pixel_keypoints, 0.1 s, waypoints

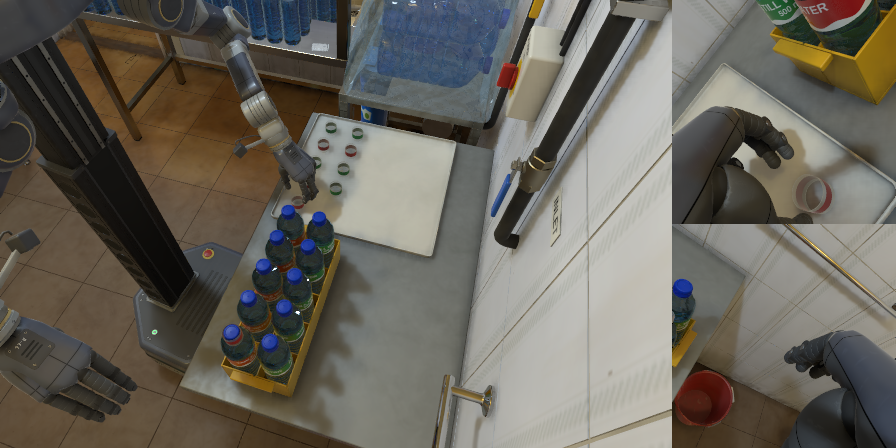R -342 209 631, 0 56 83, 92 33 -23, 96, tips 15 -12 123, 21 106 124, 4 106 125, -13 107 122, -28 104 102. L -102 -86 1181, 0 56 83, -78 -52 35, 50, tips 15 -14 124, 23 -79 125, 6 -79 125, -9 -40 66, -21 -39 60. Base. Camera 995, -1 -56 -83

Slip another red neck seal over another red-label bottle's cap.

R213676500226695500291744500 L457406503452444501470460504t499500500i501500500m500500500r500500500l500500500 B500500500
